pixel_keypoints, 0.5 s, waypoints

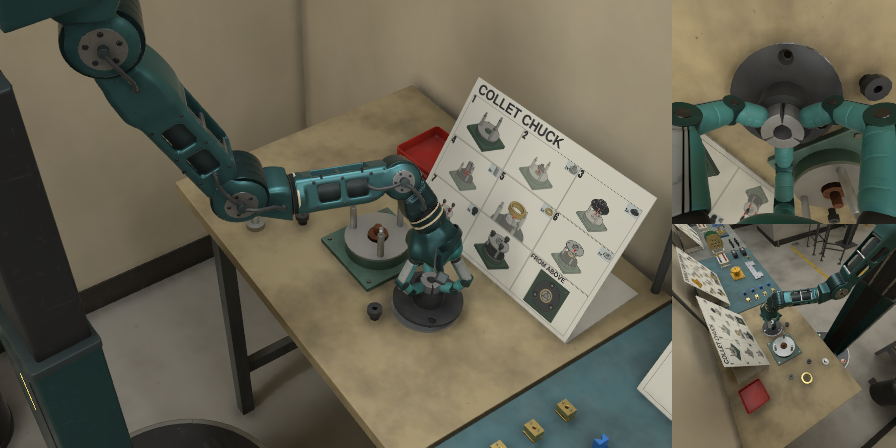R 167 110 1608, 1 71 70, -89 -31 33, 32, tips 0 -25 136, 21 12 135, -21 12 136. Base. Camera 2101, -1 -71 -70

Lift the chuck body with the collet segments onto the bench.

R595513495601590497582579494t500519486i474487479m526487477 B500500500
